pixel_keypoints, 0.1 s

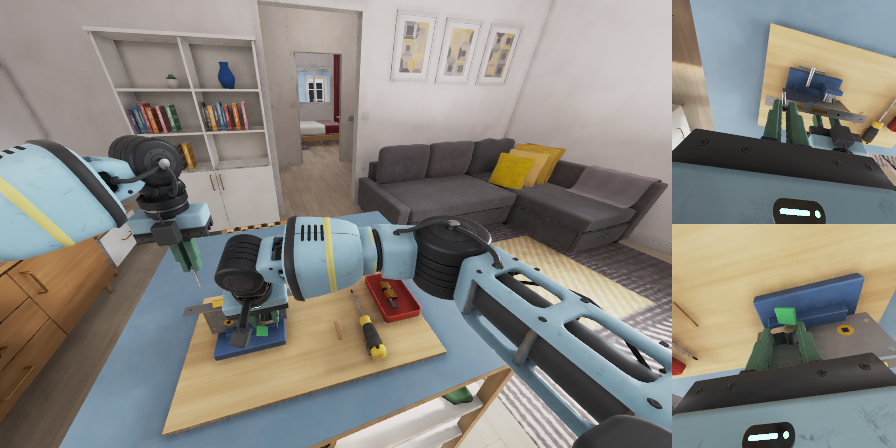R -157 211 498, -6 71 70, -97 14 -22, 32. L -291 81 451, 0 86 51, 97 -13 21, 8. Base. Camera 509, 0 -86 -51

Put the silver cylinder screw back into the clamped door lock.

R419599500445635503413645496 L333479499361556497350559501 B500500500
